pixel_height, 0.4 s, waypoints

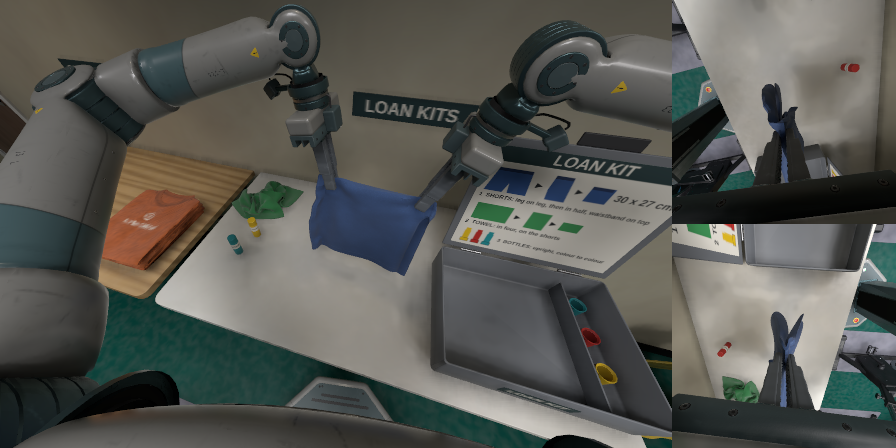R 183 322 339, -27 96 10, -36 0 -93, 8. L -8 323 406, 20 98 -7, 37 0 93, 8. Base. Head 7 49. Camera 710, 0 76 65, 100 0 0

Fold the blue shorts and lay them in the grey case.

R425202387500501501499 L333181388500500502496 B487398403 E500500
